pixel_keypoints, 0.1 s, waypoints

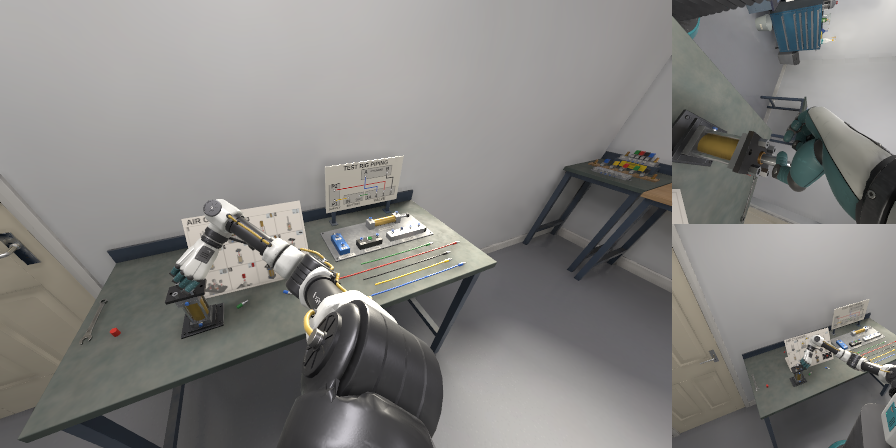R -425 171 634, -71 62 34, 11 57 -82, 8, tips 18 30 106, 18 63 108, 6 43 74, -10 40 66, -22 39 59. Base. Head -74 35. Camera 1564, 0 -82 -57

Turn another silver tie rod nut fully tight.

R372553497353581505347596494t500500500i500500500m500500499l500500499 B500500500 E505502
